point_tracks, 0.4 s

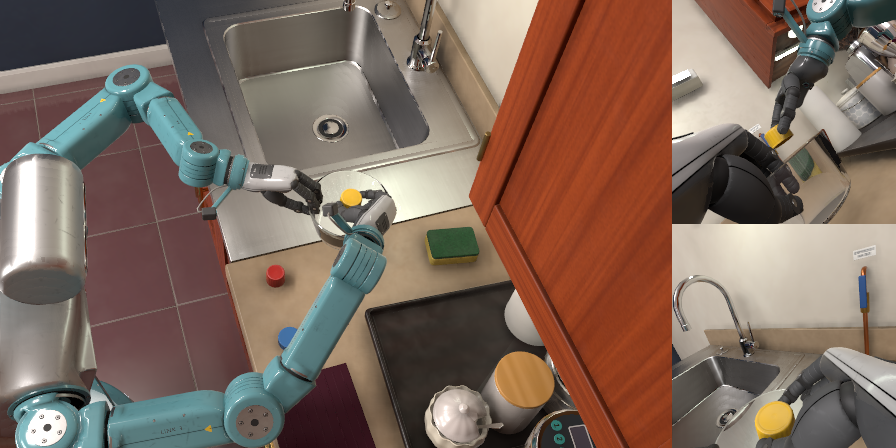R 30 -42 1360, -46 -27 84, 85 -39 35, 21, tips 15 21 124, 16 69 125, 6 45 63. L -47 -29 1424, 64 53 56, -76 32 56, 0, tips 15 -40 124, 21 -57 124, 4 -54 125. Camera 1266, 7 -56 -83
0: (386.9, 217.3, 1.259)
1: (342.1, 203.8, 1.353)
2: (361.5, 195.2, 1.367)
3: (0.015, 0.021, 0.124)
4: (0.016, 0.069, 0.125)
5: (0.006, 0.045, 0.063)
10: (265.4, 170.8, 1.358)
11: (305.8, 209.1, 1.430)
12: (313.9, 205.4, 1.419)
13: (0.015, -0.040, 0.124)
14: (0.021, -0.057, 0.124)
15: (0.004, -0.054, 0.125)

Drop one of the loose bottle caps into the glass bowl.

0: (392.9, 220.0, 1.305)
1: (351.0, 205.9, 1.400)
2: (362.4, 200.2, 1.409)
3: (0.016, 0.034, 0.121)
4: (0.017, 0.055, 0.122)
10: (264.7, 170.5, 1.357)
11: (305.7, 208.6, 1.429)
12: (313.5, 205.0, 1.417)
13: (0.018, -0.056, 0.118)
14: (0.021, -0.050, 0.122)
15: (0.005, -0.045, 0.120)
